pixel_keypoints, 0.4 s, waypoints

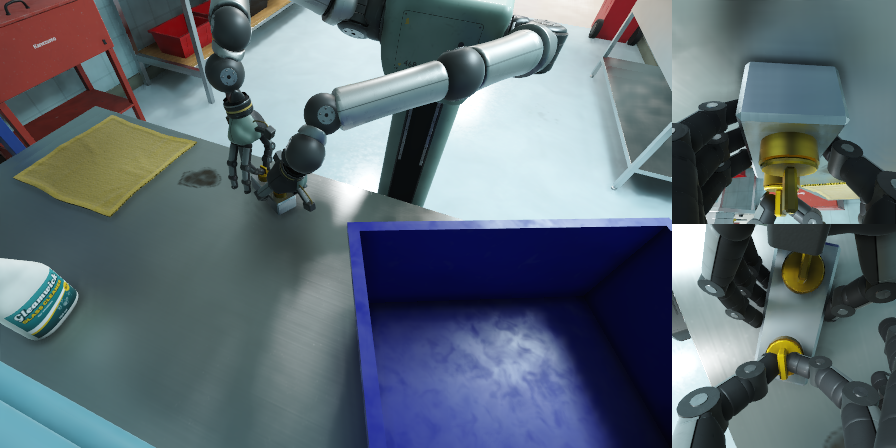R -183 -141 832, 17 71 68, -57 64 -52, 1, tips 0 -11 144, 23 78 145, 0 8 145, -23 78 145. L -151 -84 842, -40 22 89, -77 45 -45, 48, tips 0 35 144, 23 -32 146, 0 -31 146, -23 -31 146. Camera 634, 4 -63 -77

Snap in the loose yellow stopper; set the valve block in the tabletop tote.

R409348502428412500424416504t500506497i500500499m500488495r500500500 L451422501430454505448441497t500460483i500523494m500522494r500522494
